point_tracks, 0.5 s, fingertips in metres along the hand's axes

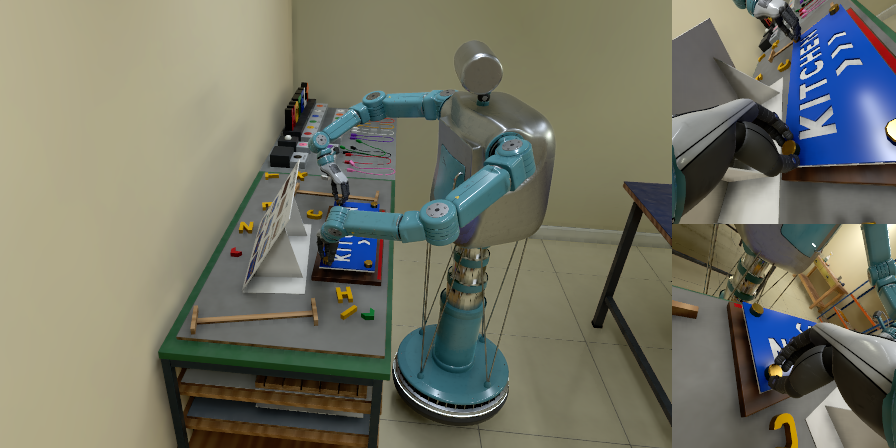R 12 -94 1984, 0 88 48, 62 38 -69, 17, tips 16 31 124, 23 64 125, 7 63 125. L -27 106 1650, -3 85 52, 40 49 -77, 23, tips 14 -28 124, 24 -65 125, 6 -66 125. Base. Camera 1820, 2 -86 -50
0: (338.3, 168.3, 1.926)
1: (335.1, 196.2, 1.997)
2: (341.3, 199.7, 1.971)
3 thumb: (0.016, 0.031, 0.124)
4 index: (0.023, 0.064, 0.125)
5 middle: (0.007, 0.063, 0.125)
10: (327.4, 224.4, 1.587)
11: (329.2, 260.8, 1.634)
12: (323.8, 253.4, 1.667)
13 thumb: (0.014, -0.028, 0.124)
14 index: (0.024, -0.065, 0.125)
15 middle: (0.006, -0.066, 0.125)
base: (0.000, 0.000, 0.000)

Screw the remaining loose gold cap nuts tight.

0: (338.1, 169.3, 1.928)
1: (331.8, 196.4, 2.005)
2: (344.7, 201.4, 1.968)
3 thumb: (0.015, 0.016, 0.124)
4 index: (0.024, 0.078, 0.125)
5 middle: (0.006, 0.074, 0.125)
10: (328.1, 224.2, 1.589)
11: (334.7, 259.7, 1.640)
12: (318.8, 254.3, 1.662)
13 thumb: (0.015, -0.021, 0.124)
14 index: (0.024, -0.072, 0.125)
15 middle: (0.007, -0.072, 0.125)
